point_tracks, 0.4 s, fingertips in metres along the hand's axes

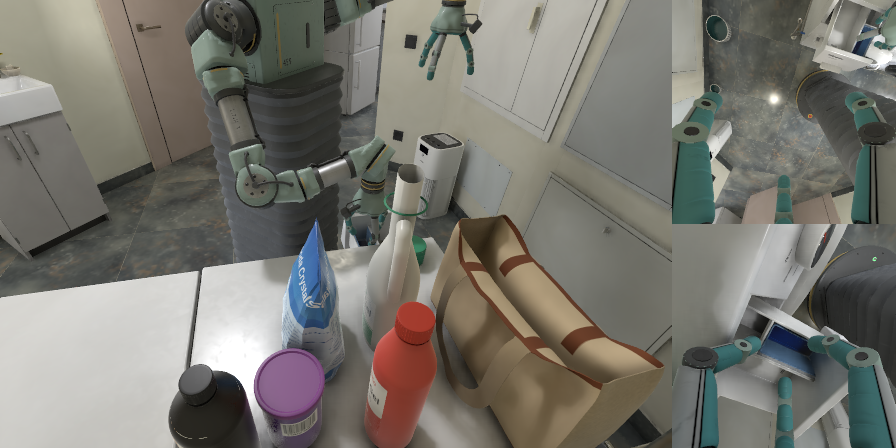R 87 27 944, -2 78 62, -21 -61 77, 61, tips 0 -38 146, 33 20 147, -33 20 146. L 294 -434 954, -2 79 61, -54 50 -68, 142, tips 0 82 147, 71 -41 147, -71 -41 147. Camera 1432, 2 -79 -61
0: (370.3, 196.8, 0.870)
1: (370.7, 242.4, 0.913)
2: (362.6, 224.0, 0.975)
3 thumb: (0.000, -0.038, 0.146)
4 index: (0.033, 0.020, 0.147)
5 middle: (-0.033, 0.020, 0.146)
10: (449.6, 18.2, 0.881)
11: (429.8, 74.0, 0.899)
12: (448.9, 62.5, 1.009)
13 thumb: (0.000, 0.082, 0.147)
14 index: (0.071, -0.041, 0.147)
15 middle: (-0.071, -0.041, 0.147)

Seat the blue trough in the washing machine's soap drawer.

0: (371.9, 174.6, 0.838)
1: (372.2, 223.1, 0.881)
2: (363.7, 205.0, 0.943)
3 thumb: (0.000, -0.039, 0.147)
4 index: (0.033, 0.020, 0.146)
5 middle: (-0.033, 0.021, 0.146)
10: (449.4, 18.2, 0.881)
11: (429.7, 74.0, 0.899)
12: (448.9, 62.4, 1.009)
